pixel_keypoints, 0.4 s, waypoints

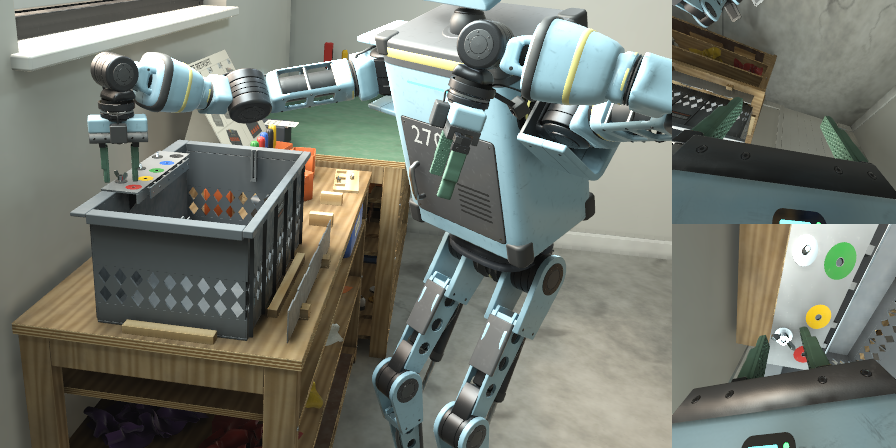R -436 -99 1452, -5 93 36, 95 -6 29, 44. L 163 -71 1106, -26 90 35, -3 35 -93, 110. Base. Camera 703, 5 -93 -36

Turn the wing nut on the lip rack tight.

R282339500276432487294420513 L629320500 B500500500
